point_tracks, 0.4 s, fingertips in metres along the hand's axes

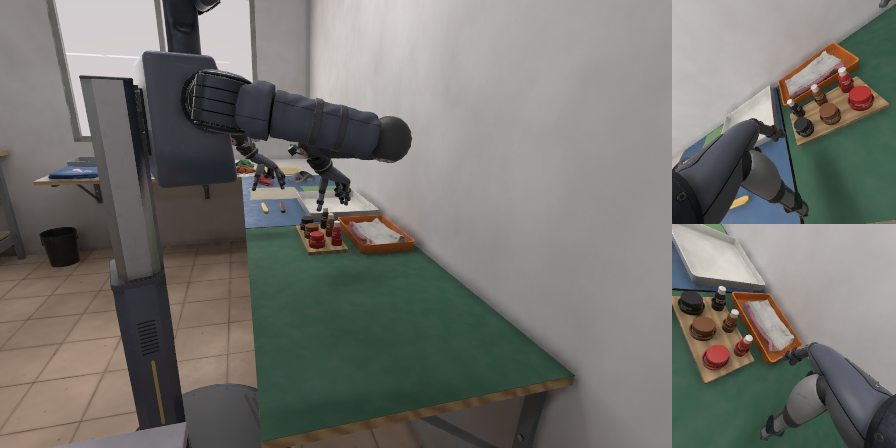R -12 -63 1126, -2 94 33, 70 -22 68, 96, tips 15 -10 124, 24 104 125, 7 103 125, -10 40 66, -22 39 59. L -264 -146 1382, -3 94 33, -90 12 -41, 96, tips 15 11 123, 24 -101 126, 6 -104 126, -10 -40 66, -21 -39 59. Base. Camera 522, 3 -95 -33
0: (332.0, 165.8, 1.086)
1: (317.9, 206.7, 1.086)
2: (343.6, 200.1, 1.165)
3 thumb: (0.015, -0.010, 0.124)
4 index: (0.024, 0.104, 0.125)
5 middle: (0.007, 0.103, 0.125)
6 ring: (-0.010, 0.040, 0.066)
7 little: (-0.022, 0.039, 0.059)
10: (266.5, 155.1, 1.343)
11: (252.9, 187.0, 1.358)
12: (281.9, 184.8, 1.406)
13 thumb: (0.015, 0.011, 0.123)
14 index: (0.024, -0.101, 0.126)
15 middle: (0.006, -0.104, 0.126)
16 ring: (-0.010, -0.040, 0.066)
17 little: (-0.021, -0.039, 0.059)
base: (0.000, 0.000, 0.000)

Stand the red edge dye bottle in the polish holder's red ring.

0: (332.1, 165.9, 1.083)
1: (317.5, 206.7, 1.082)
2: (343.4, 200.6, 1.161)
3 thumb: (0.015, -0.011, 0.123)
5 middle: (0.006, 0.105, 0.125)
7 little: (-0.021, 0.039, 0.058)
10: (266.5, 155.1, 1.343)
11: (252.9, 187.0, 1.359)
12: (281.9, 184.8, 1.406)
14 index: (0.024, -0.104, 0.125)
17 little: (-0.022, -0.039, 0.059)
